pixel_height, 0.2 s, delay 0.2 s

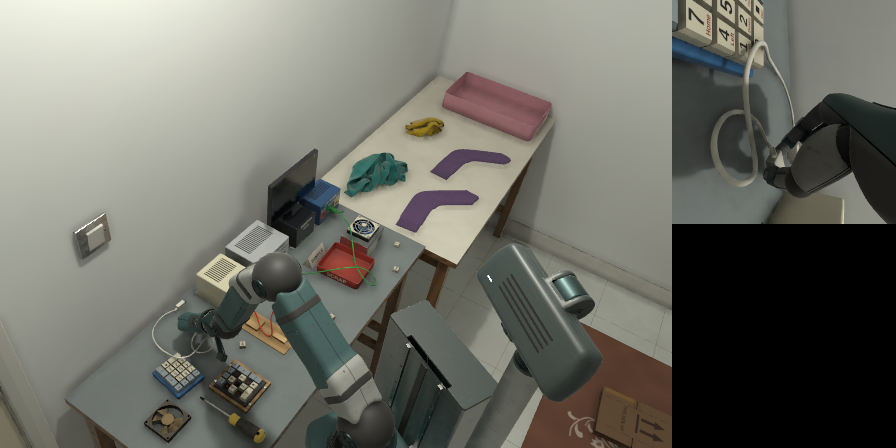R -249 1356 1011, 7 81 58, -99 0 11, 7, tips 15 31 123, 16 62 125, 6 45 63. Base. Camera 1388, 7 68 73, 99 -10 0

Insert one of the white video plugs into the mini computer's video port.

R193320089485510506493t500503500i501497499m500500501 B500500500
